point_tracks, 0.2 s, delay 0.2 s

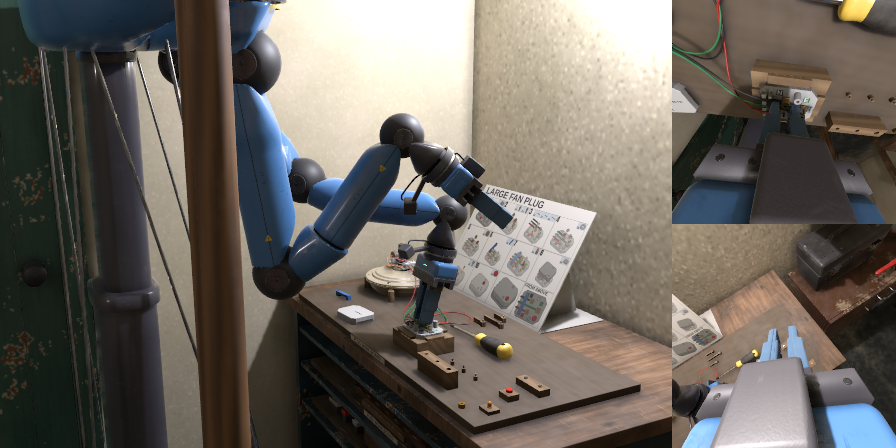R 284 -11 1304, 78 61 13, -1 23 -97, 14. L 184 192 1593, -22 97 13, 35 21 -91, 15. Base. Camera 638, -2 -97 -23
0: (447.4, 172.9, 1.288)
1: (498.5, 214.2, 1.321)
2: (502.5, 218.6, 1.288)
10: (436.4, 259.7, 1.577)
11: (426.4, 317.2, 1.577)
12: (419.0, 311.9, 1.609)
base: (0.000, 0.000, 0.000)

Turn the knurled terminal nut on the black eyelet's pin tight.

0: (447.7, 173.0, 1.288)
1: (498.7, 214.3, 1.321)
2: (502.7, 218.7, 1.287)
10: (437.7, 261.9, 1.562)
11: (421.2, 316.1, 1.585)
12: (423.5, 311.9, 1.610)
